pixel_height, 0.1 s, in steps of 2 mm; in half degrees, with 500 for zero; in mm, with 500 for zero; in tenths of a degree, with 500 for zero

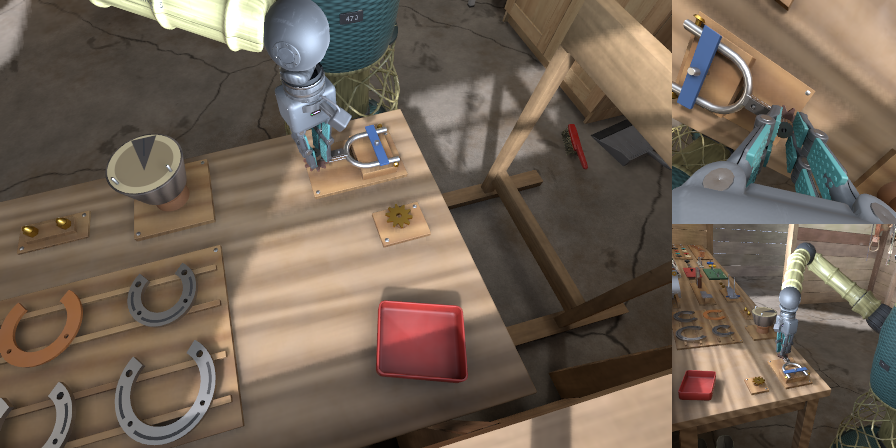R -64 528 436, 0 100 0, -85 1 -52, 18. Base. Camera 1452, -4 88 47, 100 4 0

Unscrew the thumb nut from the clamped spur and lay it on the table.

R312148463500480500482 B500500500
